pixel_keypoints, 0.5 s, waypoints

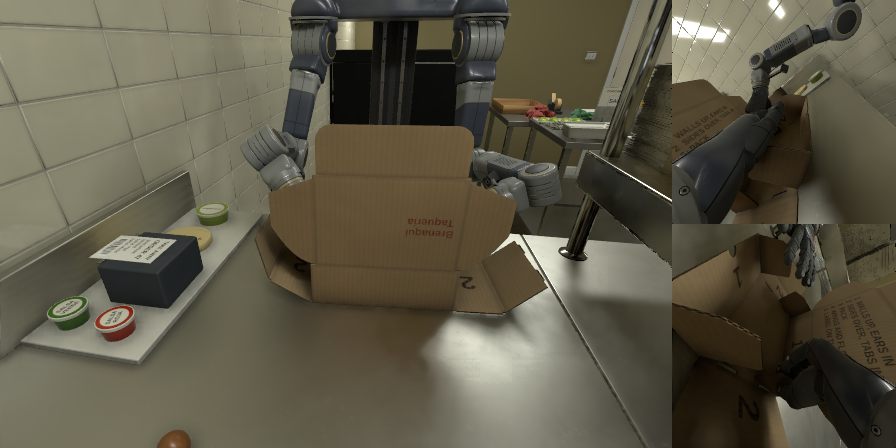R -28 74 629, -5 100 5, 96 6 -27, 0, tips 13 39 124, 24 51 124, 4 51 125, -10 43 56, -22 42 51. L 188 34 714, -51 80 33, 86 44 27, 27, tips 56 -104 74, 26 -139 102, 4 -153 102, -17 -145 98, -40 -122 85. Base. Camera 404, 0 -89 -46

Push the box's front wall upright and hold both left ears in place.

R487467504479563508489564508t506518493i498492497m501489495r500500500l501499501 L630480435602563441581546437t500500500i501496495m500500500r500500500l500500500 B500500500
